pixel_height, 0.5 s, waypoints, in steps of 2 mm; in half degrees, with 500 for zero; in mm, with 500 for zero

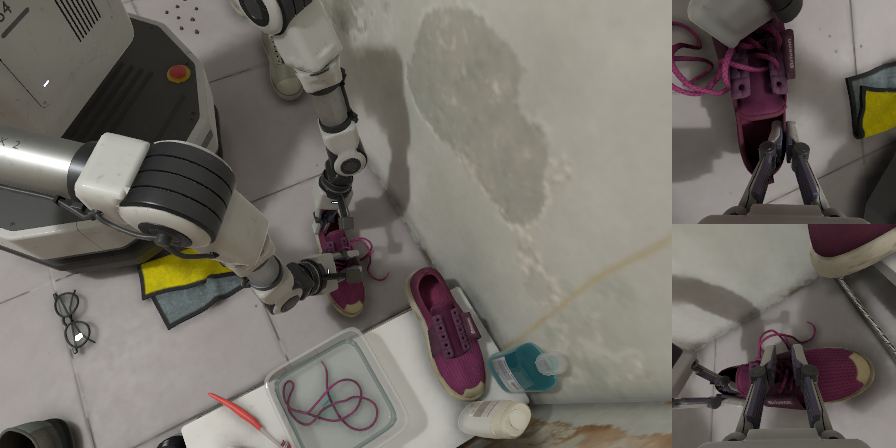R 80 846 285, 65 62 44, 20 42 -89, 20. L 12 882 381, -20 93 -30, -95 -26 -16, 4. Camera 947, 5 91 40, 100 -5 0

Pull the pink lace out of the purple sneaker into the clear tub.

R332262057503507484500 L319226031499500500497
